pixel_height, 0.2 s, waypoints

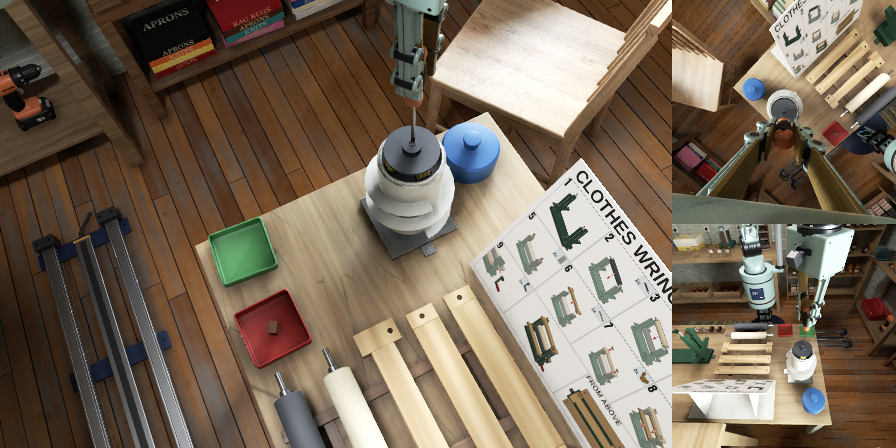R 52 599 478, 0 100 0, -45 0 -89, 31. Camera 1034, -8 91 41, 100 8 0

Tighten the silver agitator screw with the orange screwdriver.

R415073429500511500469
